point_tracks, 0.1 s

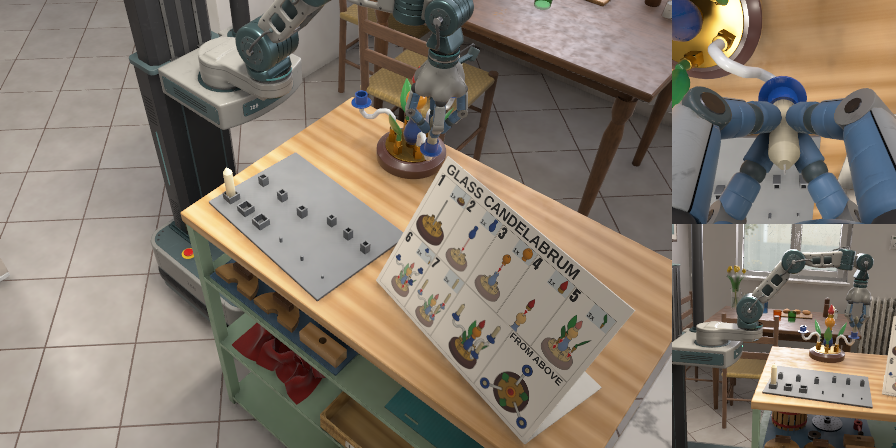R 208 -206 1371, 1 69 72, -5 72 -69, 14, tips 0 -16 155, 16 0 156, 0 16 155, -17 0 156. Base. Camera 1042, 0 -69 -72
0: (439.7, 76.9, 1.284)
1: (433.1, 120.5, 1.383)
2: (434.0, 130.4, 1.359)
3: (0.000, -0.016, 0.155)
4: (0.016, 0.000, 0.156)
5: (0.000, 0.016, 0.155)
6: (-0.017, 0.000, 0.156)
base: (0.000, 0.000, 0.000)

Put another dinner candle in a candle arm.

0: (439.8, 77.7, 1.286)
1: (433.2, 123.1, 1.380)
2: (433.8, 129.0, 1.366)
3: (0.000, -0.017, 0.155)
5: (0.000, 0.017, 0.155)
6: (-0.018, 0.000, 0.156)
